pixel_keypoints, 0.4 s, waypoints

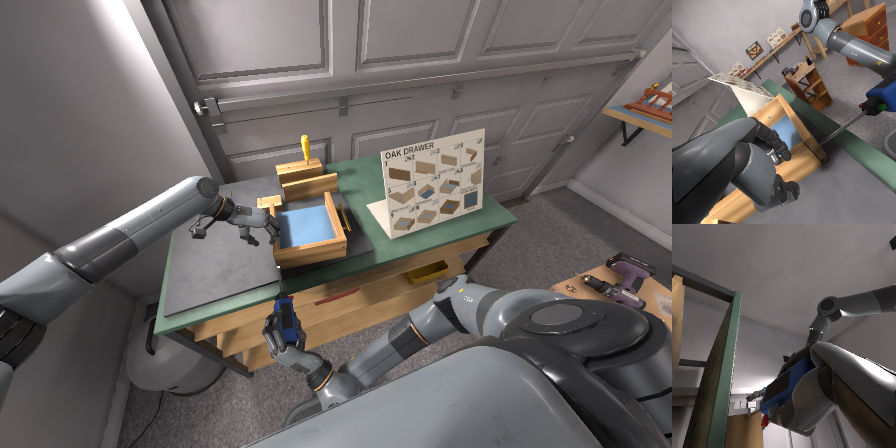R -131 241 570, -26 -73 63, -80 -20 -57, 36, tips 17 23 123, 26 73 125, 6 77 124, -15 69 121. L -217 49 674, 8 66 74, -97 24 -11, 31, tips 17 -23 123, 25 -68 124, 6 -73 124, -15 -70 121. Base. Camera 634, 0 -66 -75

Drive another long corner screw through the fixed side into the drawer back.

R454716507455637499440637514t506544481i497470490m500484495r500500500 L416490535418535523438528528t500500500i501494501m500496506r500500500 B500500500
